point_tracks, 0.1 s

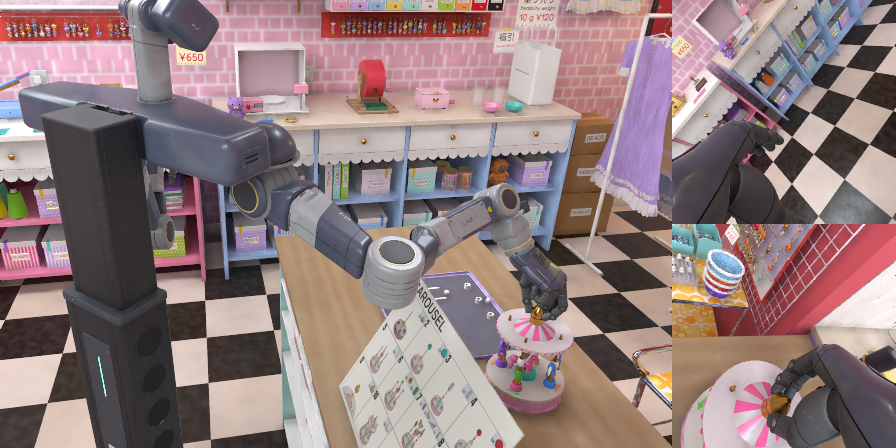R 402 170 1164, -3 90 44, 84 26 -47, 17, tips 15 30 124, 25 61 126, 7 63 125, -10 41 58, -21 40 53. L -453 -141 1700, -3 90 44, -16 43 -89, 96, tips 15 12 123, 21 -106 124, 4 -106 125, -13 -107 122, -28 -104 102. Base. Camera 858, 3 -90 -44
0: (549.0, 256.2, 1.111)
1: (528.3, 305.9, 1.173)
2: (547.2, 312.0, 1.155)
3: (0.015, 0.030, 0.124)
4: (0.025, 0.061, 0.126)
5: (0.007, 0.063, 0.125)
6: (-0.010, 0.041, 0.058)
7: (-0.021, 0.040, 0.053)
10: (174.7, 134.3, 1.647)
11: (170.5, 181.7, 1.648)
12: (186.2, 167.4, 1.751)
13: (0.015, 0.012, 0.123)
14: (0.021, -0.106, 0.124)
15: (0.004, -0.106, 0.125)
16: (-0.013, -0.107, 0.122)
17: (-0.028, -0.104, 0.102)
base: (0.000, 0.000, 0.000)

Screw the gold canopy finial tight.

0: (549.4, 255.8, 1.111)
1: (532.6, 306.5, 1.170)
2: (543.4, 310.8, 1.158)
3: (0.018, 0.061, 0.111)
4: (0.021, 0.044, 0.119)
5: (0.006, 0.049, 0.119)
6: (-0.010, 0.041, 0.057)
7: (-0.021, 0.040, 0.052)
10: (174.8, 134.3, 1.647)
11: (170.5, 181.7, 1.648)
12: (186.2, 167.4, 1.751)
